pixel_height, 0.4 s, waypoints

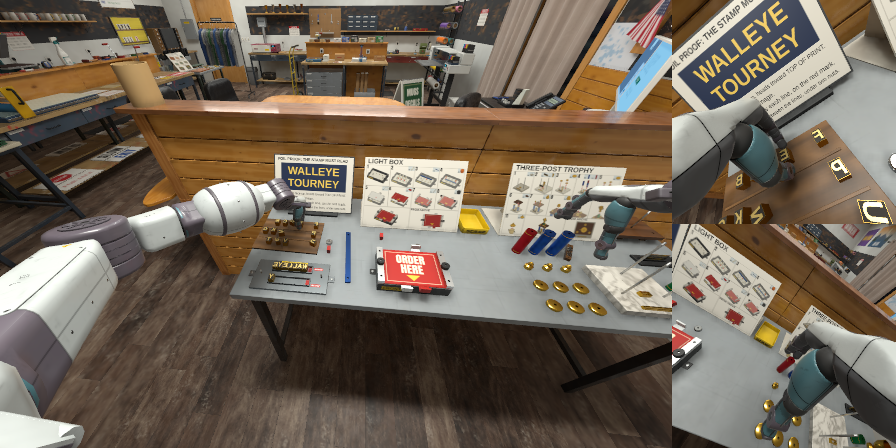R 625 396 412, 0 100 0, 12 0 99, 119, tips 21 -14 152, 30 130 154, 6 130 155. L -157 653 739, 0 100 -1, -12 -1 -99, 15, tips 21 -33 153, 23 -83 155, 8 -54 93. Base. Head 7 42. Camera 688, 0 67 74, 100 0 0

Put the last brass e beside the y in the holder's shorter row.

R580230292t500500500i500500500m500500500 L299221035500500500492t500495500i500506500m500500500 B500500500
